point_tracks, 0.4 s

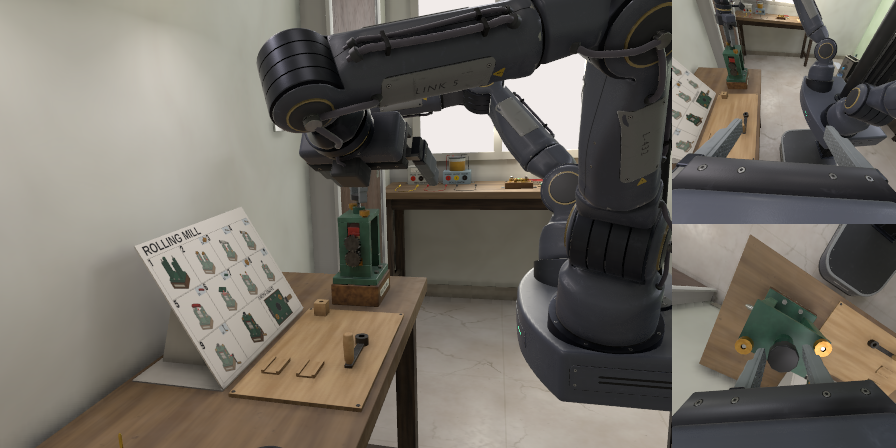R 59 -71 1369, 5 98 19, 32 17 -93, 48. L 60 -60 657, 41 29 87, 90 2 -43, 110. Base. Camera 459, -5 -98 -19
0: (355.8, 149.1, 1.346)
1: (352.9, 194.2, 1.401)
2: (362.5, 197.3, 1.337)
10: (345.5, 132.4, 0.553)
11: (434.6, 173.5, 0.629)
12: (336.0, 175.7, 0.685)
base: (0.000, 0.000, 0.000)

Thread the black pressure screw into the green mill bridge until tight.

0: (355.4, 148.9, 1.346)
1: (348.0, 194.6, 1.394)
2: (367.0, 196.5, 1.345)
10: (345.6, 132.4, 0.553)
11: (434.6, 173.5, 0.629)
12: (336.0, 175.6, 0.685)
